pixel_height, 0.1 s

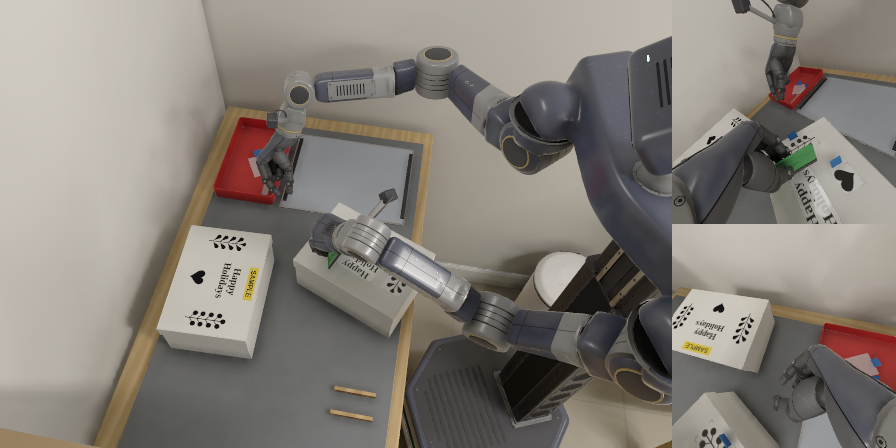R -118 1041 774, 29 74 -60, -87 46 15, 8, tips 15 31 125, 15 63 126, 7 43 74, -10 40 66, -22 40 59. L 16 1016 618, 19 97 18, 79 -4 -61, 1, tips 15 -39 124, 22 -54 125, 4 -55 125, -12 -54 121, -27 -52 109. Base. Camera 1209, 1 84 55, 100 -1 0

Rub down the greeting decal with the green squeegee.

R282189168500500500501t500500500i500500500m500500500r500500500l501500499 L340244180500499499499t501485495i499510496m500504499r500501499l500500500 B500500500
